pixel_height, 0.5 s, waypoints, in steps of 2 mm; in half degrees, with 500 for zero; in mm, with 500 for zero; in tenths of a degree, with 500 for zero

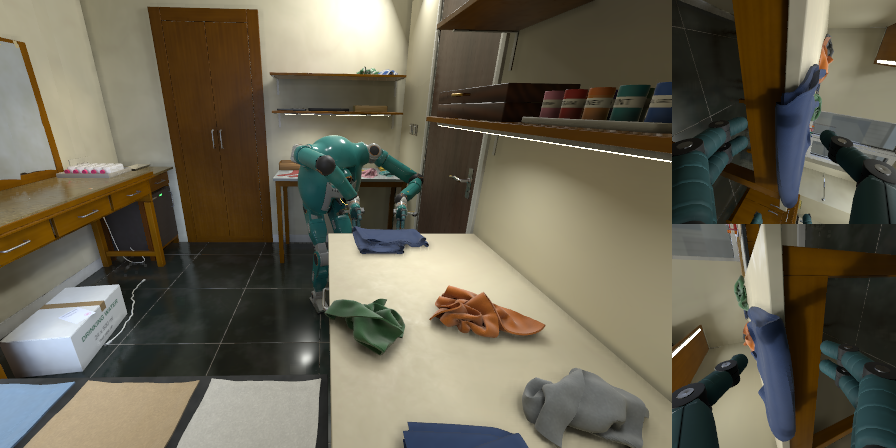R 120 538 1393, 11 34 -93, -2 94 34, 79, tips 0 -49 145, 12 48 147, -12 47 147. L 334 542 1403, -14 31 -94, 0 -95 -31, 79, tips 0 49 145, 12 -47 146, -12 -48 146. Base. Camera 1347, 0 36 93, 100 -1 0

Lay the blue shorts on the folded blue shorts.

R361231403495500500501t500500500i500500500m500500500 L402233397494500500501t500500500i500500500m500500500 B500500500
